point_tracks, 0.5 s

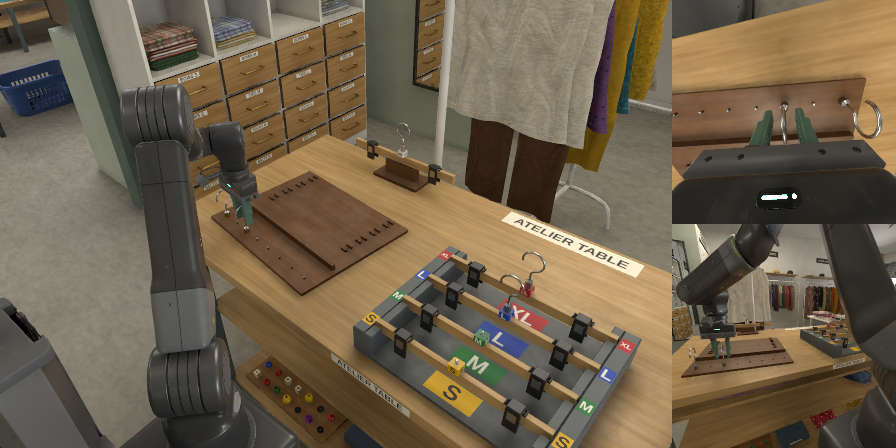R -238 -19 1346, 5 81 59, -64 -42 64, 32. Base. Camera 834, -5 -80 -59
0: (235.5, 175.7, 1.275)
1: (248.5, 219.8, 1.329)
2: (237.9, 211.5, 1.362)
base: (0.000, 0.000, 0.000)

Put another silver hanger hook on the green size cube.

0: (236.5, 180.5, 1.283)
1: (246.1, 221.4, 1.348)
2: (242.0, 218.2, 1.360)
